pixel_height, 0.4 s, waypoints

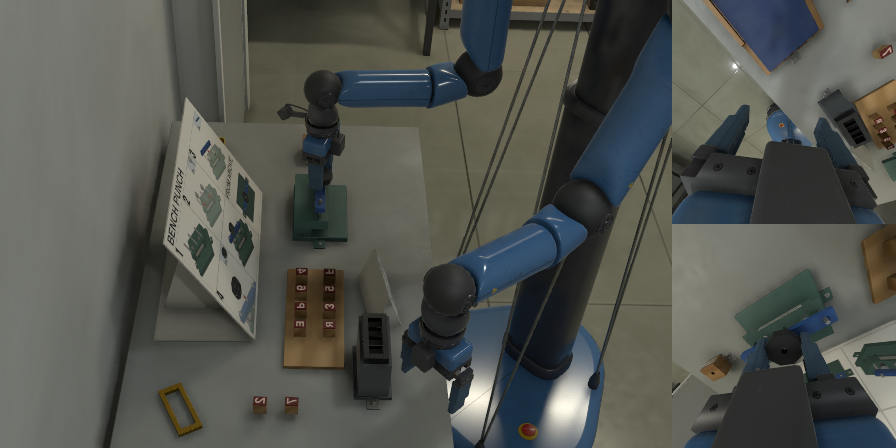R 16 1318 1516, 1 100 0, -34 0 -94, 46. L 200 1232 919, 0 100 0, -66 0 75, 94. Base. Camera 1430, 3 69 72, 100 -4 0

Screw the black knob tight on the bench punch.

R320175112500510500490
